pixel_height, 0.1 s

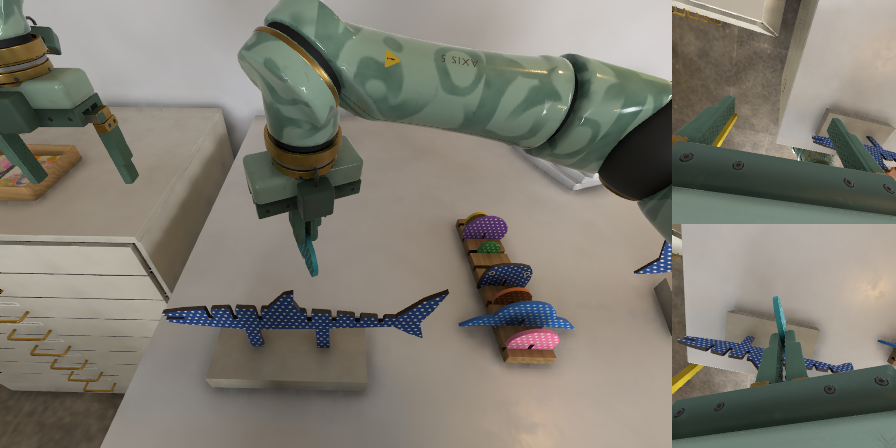R -39 286 288, -6 99 15, 92 0 39, 5. L -328 236 346, 0 100 0, 100 0 0, 110. Base. Head 0 43. Camera 485, 0 69 73, 100 0 0

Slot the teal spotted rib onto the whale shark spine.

R262234207501520500495 L081171249500500500500 B500500500
